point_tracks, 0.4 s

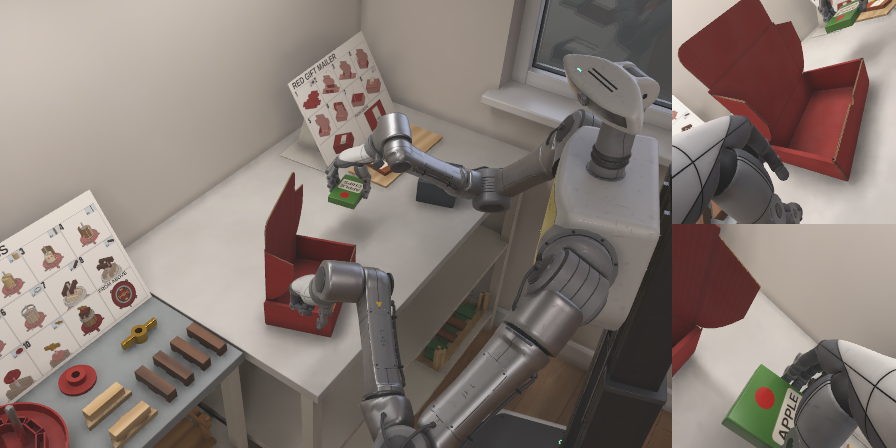R 35 -88 1858, -1 76 65, -91 -28 32, 71, tips 12 8 134, 25 95 136, 7 95 136, -12 95 131. L -47 201 1518, -1 77 64, 57 53 -63, 16, tips 15 -28 134, 16 -73 135, 7 -47 80, -11 -43 72. Base. Camera 1257, 1 -77 -64
0: (349.1, 151.9, 1.780)
1: (364.0, 194.2, 1.843)
2: (332.4, 185.1, 1.872)
3: (0.012, 0.008, 0.134)
4: (0.025, 0.095, 0.136)
5: (0.007, 0.095, 0.136)
6: (-0.012, 0.095, 0.131)
10: (312.7, 276.1, 1.442)
11: (317.9, 321.3, 1.507)
12: (308.6, 311.2, 1.530)
13: (0.015, -0.028, 0.134)
14: (0.016, -0.073, 0.135)
15: (0.007, -0.047, 0.080)
16: (-0.011, -0.043, 0.072)
base: (0.000, 0.000, 0.000)

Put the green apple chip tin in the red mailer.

0: (334.3, 179.5, 1.693)
1: (348.1, 221.4, 1.761)
2: (319.5, 214.7, 1.779)
3: (0.012, 0.015, 0.134)
4: (0.025, 0.092, 0.136)
5: (0.007, 0.092, 0.135)
6: (-0.012, 0.094, 0.131)
10: (312.8, 276.3, 1.441)
11: (317.9, 321.5, 1.507)
12: (308.6, 311.3, 1.529)
13: (0.014, -0.028, 0.134)
14: (0.016, -0.074, 0.135)
